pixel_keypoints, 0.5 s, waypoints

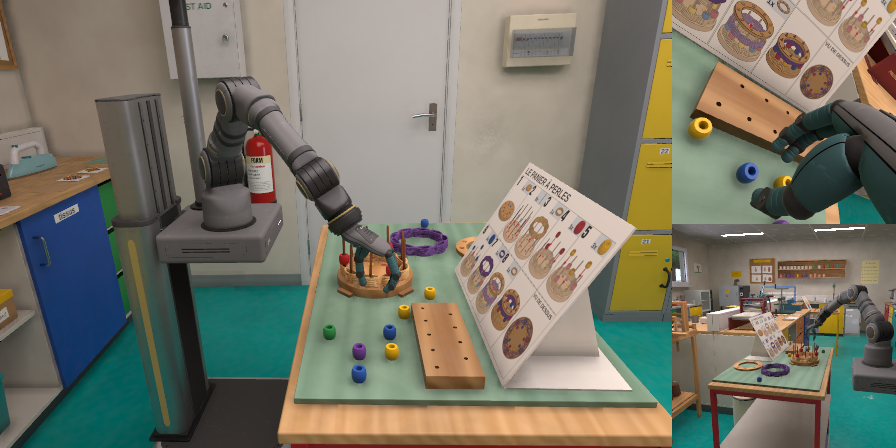R 73 108 831, 3 94 34, 89 13 -43, 35, tips 12 15 105, 20 63 106, 5 63 106. Base. Camera 495, -3 -94 -33

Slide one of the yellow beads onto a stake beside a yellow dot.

R557564423542651437570670414t500500500i500500500m500499500 B500501500
